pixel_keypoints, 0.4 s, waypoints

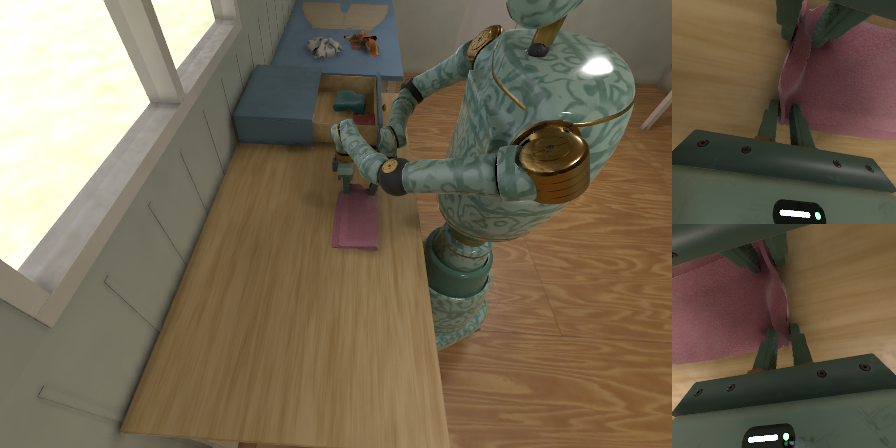R 126 -121 1130, -23 69 68, 7 -69 72, 19. L 37 -127 1134, 4 71 70, -9 70 -71, 17. Base. Camera 813, 2 -63 -77

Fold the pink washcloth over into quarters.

R546408495535454500535447492 L509404495509452499510445492 B500500500
